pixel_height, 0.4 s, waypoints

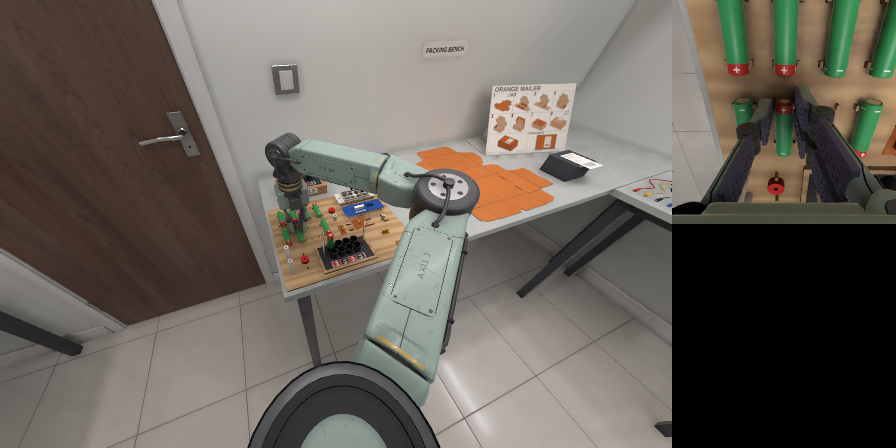R -122 491 500, 0 100 0, 93 0 36, 22. Base. Head 4 44. Camera 517, 0 70 72, 100 0 0

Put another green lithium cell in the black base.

R297225024500500500488 E499500
